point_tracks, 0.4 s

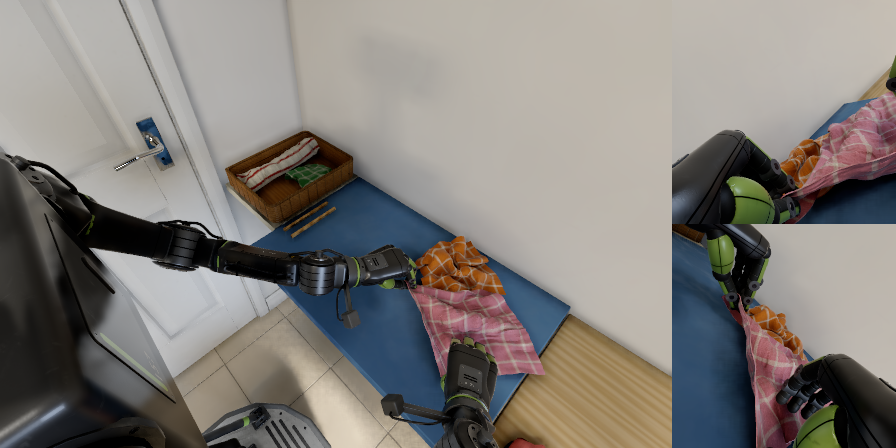R 219 270 621, 18 40 90, 35 -88 32, 42, tips 14 18 124, 21 75 125, 4 75 125, -13 75 121, -28 78 109. L 158 129 720, 55 44 71, -77 59 24, 0, tips 15 -41 125, 22 -52 126, 4 -48 126, -12 -47 122, -28 -49 109. Base. Camera 669, -4 -69 -72
0: (462.2, 365.7, 0.514)
1: (447.9, 383.7, 0.611)
2: (455.6, 350.1, 0.631)
3: (0.014, 0.018, 0.124)
4: (0.021, 0.075, 0.125)
5: (0.004, 0.075, 0.125)
6: (-0.013, 0.075, 0.121)
7: (-0.028, 0.078, 0.109)
10: (382.9, 262.6, 0.635)
11: (404.0, 284.8, 0.722)
12: (411.6, 279.8, 0.717)
13: (0.015, -0.041, 0.125)
14: (0.022, -0.052, 0.126)
15: (0.004, -0.048, 0.126)
16: (-0.012, -0.047, 0.122)
17: (-0.028, -0.049, 0.109)
base: (0.000, 0.000, 0.000)

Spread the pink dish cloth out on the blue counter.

0: (452.7, 370.5, 0.512)
1: (438.2, 393.2, 0.605)
2: (445.9, 353.7, 0.631)
3: (0.013, 0.009, 0.125)
7: (-0.028, 0.077, 0.109)
10: (375.9, 269.1, 0.635)
11: (396.9, 290.5, 0.724)
12: (404.4, 285.4, 0.719)
13: (0.018, -0.065, 0.115)
14: (0.020, -0.037, 0.120)
15: (0.005, -0.040, 0.122)
16: (-0.012, -0.046, 0.122)
